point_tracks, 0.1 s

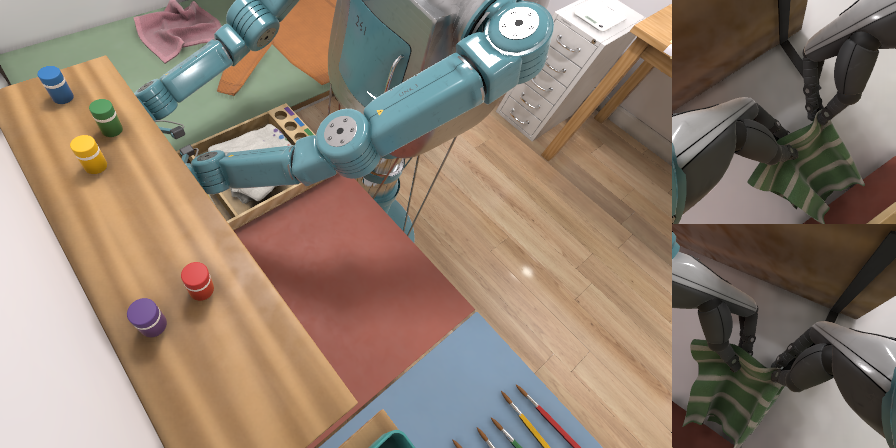R -481 -85 815, -33 94 10, -37 -3 -93, 0, tips 15 38 124, 22 50 126, 4 52 124. L -446 -28 803, -76 48 45, 54 7 84, 0, tips 15 -36 126, 22 -51 126, 4 -50 126. Base. Camera 866, 11 -51 -85
0: (108.4, 121.5, 0.803)
1: (96.4, 180.6, 0.824)
2: (87.2, 179.4, 0.806)
3: (0.015, 0.038, 0.124)
4: (0.022, 0.050, 0.126)
5: (0.004, 0.052, 0.124)
10: (139.6, 176.2, 0.750)
11: (111.2, 209.4, 0.812)
12: (100.9, 208.4, 0.795)
13: (0.015, -0.036, 0.126)
14: (0.022, -0.051, 0.126)
15: (0.004, -0.050, 0.126)
base: (0.000, 0.000, 0.000)

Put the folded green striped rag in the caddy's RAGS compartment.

0: (109.7, 127.6, 0.816)
1: (98.9, 185.7, 0.839)
2: (89.7, 184.7, 0.820)
3: (0.019, 0.066, 0.111)
4: (0.019, 0.029, 0.115)
5: (0.005, 0.048, 0.121)
10: (140.6, 181.7, 0.761)
11: (113.6, 213.6, 0.825)
12: (103.4, 212.9, 0.809)
13: (0.019, -0.071, 0.110)
14: (0.019, -0.030, 0.116)
15: (0.005, -0.038, 0.120)
